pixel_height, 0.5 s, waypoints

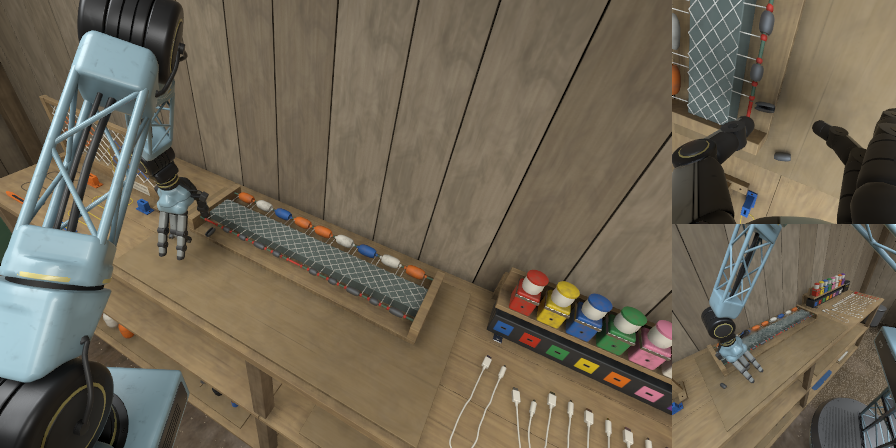R -384 769 863, 18 97 15, -27 20 -94, 80, tips 0 -53 176, 30 124 158, 0 50 178, -30 125 157. Base. Camera 878, 5 65 76, 100 -7 0

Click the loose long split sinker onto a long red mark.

R197221108493419473501t500500500i500502498r500500500 B500500500
